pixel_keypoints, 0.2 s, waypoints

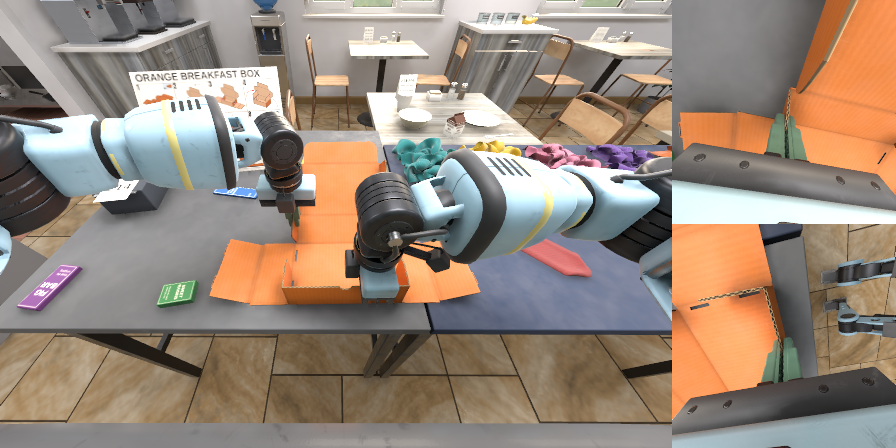R 59 125 419, 0 67 74, 2 74 -67, 2. L -98 -8 534, -1 62 79, 100 -1 1, 2. Base. Head 0 48. Camera 454, 0 -67 -74

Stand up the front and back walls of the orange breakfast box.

R539543500530592496531604505 L447453452460497483454497483 B500500500 E501500
